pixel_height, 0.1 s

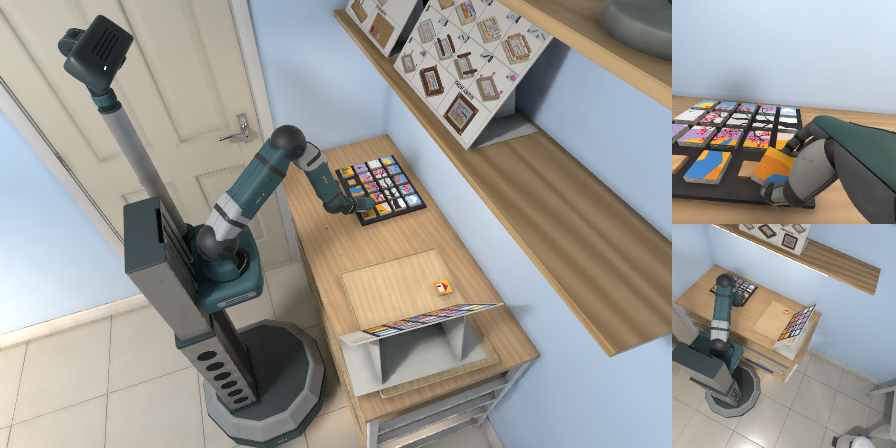R 40 1165 1090, -3 81 58, 100 2 2, 30, tips 16 15 124, 15 76 126, 7 44 67. Base. Camera 1227, -4 76 65, 100 6 0

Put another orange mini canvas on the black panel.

R357192062496485501485t500505499i500495499m500500500 B500500500
